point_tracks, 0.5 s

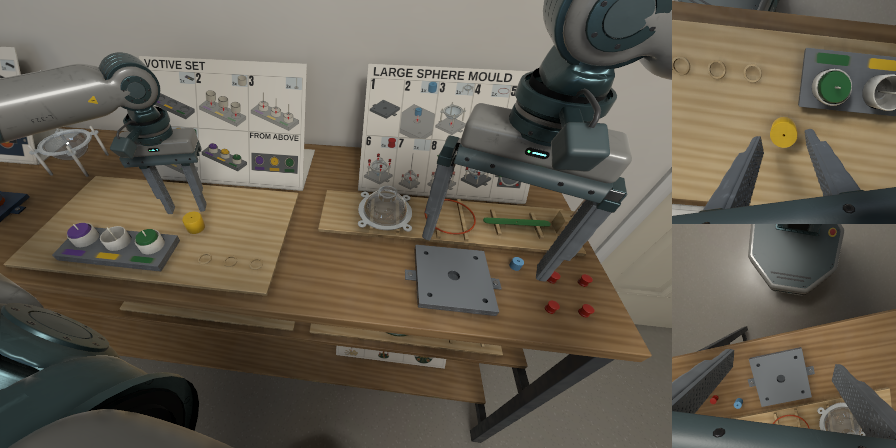R 187 29 403, 0 70 72, -88 -34 33, 128. L -320 -40 683, 0 70 71, -99 9 -8, 55. Base. Camera 1407, 0 -69 -72
0: (523.8, 167.3, 0.317)
1: (548.3, 268.2, 0.379)
2: (426.0, 225.8, 0.427)
10: (163.1, 156.5, 0.598)
11: (166.6, 205.7, 0.680)
12: (202.9, 202.8, 0.687)
base: (0.000, 0.000, 0.000)

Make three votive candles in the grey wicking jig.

0: (523.3, 167.3, 0.317)
1: (548.0, 268.1, 0.379)
2: (425.8, 225.8, 0.427)
10: (168.1, 167.3, 0.616)
11: (170.9, 213.9, 0.699)
12: (206.2, 211.0, 0.705)
